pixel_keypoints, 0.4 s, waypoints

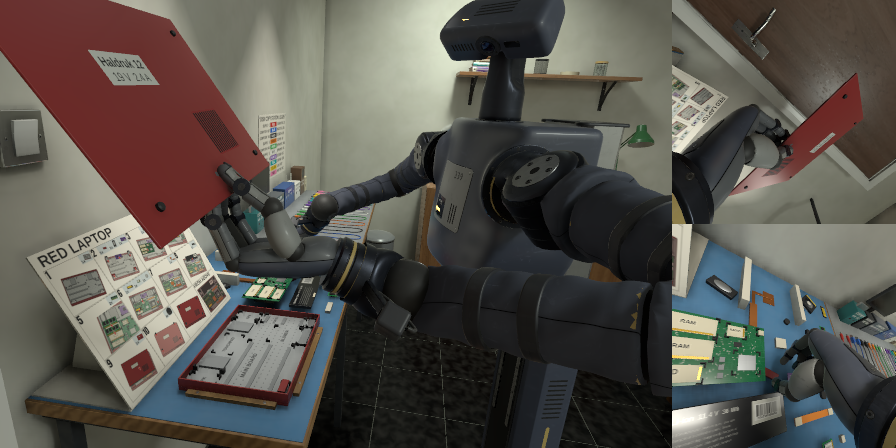R -131 124 1212, -4 96 29, -80 -20 56, 13, tips 15 27 124, 15 66 125, 7 44 74, -10 40 66, -21 39 60. L -110 -43 398, -47 -87 -17, 88 -46 -8, 0, tips 15 -41 124, 22 -53 125, 3 -50 125, -12 -48 118, -28 -53 108. Base. Camera 522, 4 -96 -29

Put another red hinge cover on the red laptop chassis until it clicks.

R455519507458579510451574506t500500500i500500500m500500500r500500500l500500500 L447588500395424500377439500t501461476i497520489m502515491r500502499 B500500500
